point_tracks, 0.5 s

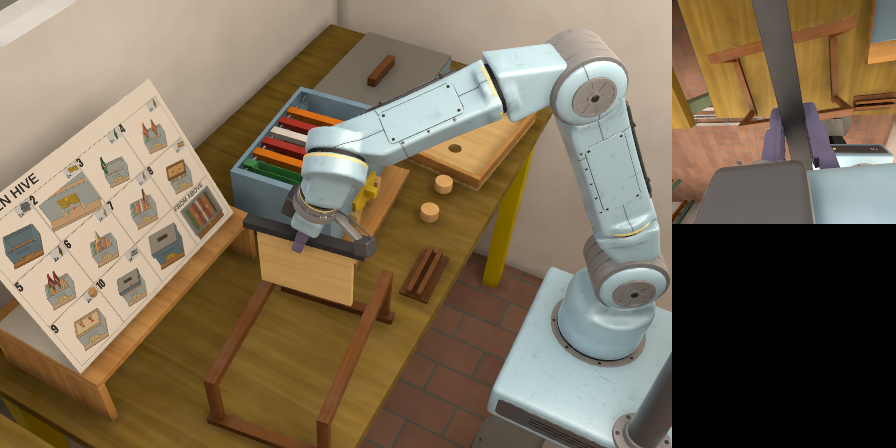R -54 28 1095, -28 59 76, 36 -67 65, 19. Camera 1125, 0 -70 -72
0: (320.6, 192.0, 1.004)
1: (294.2, 250.4, 1.082)
2: (304.3, 232.6, 1.108)

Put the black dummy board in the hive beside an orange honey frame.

0: (328.3, 137.0, 1.083)
1: (303.9, 193.5, 1.164)
2: (312.2, 180.2, 1.186)
